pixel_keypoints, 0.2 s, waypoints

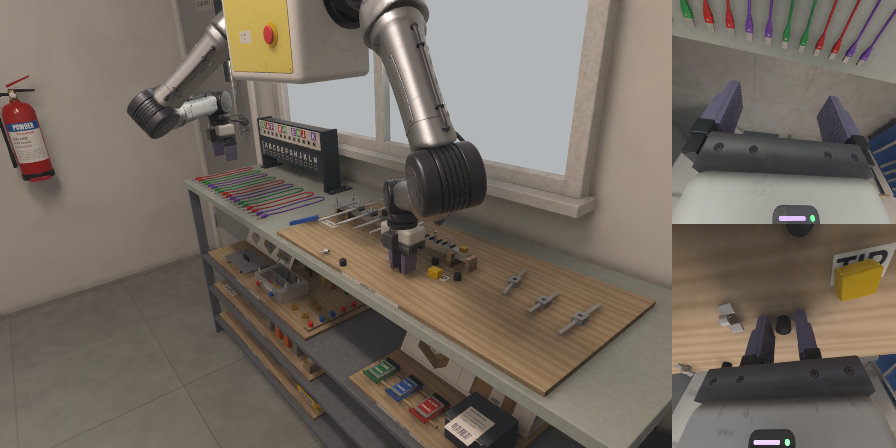R 158 96 1065, 7 92 38, 59 27 -76, 28. L -381 -240 1548, 6 92 38, 60 27 -75, 94. Base. Camera 1337, -6 -92 -38

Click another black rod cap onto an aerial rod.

R565489500562557490568561510 L384342500 B500500500
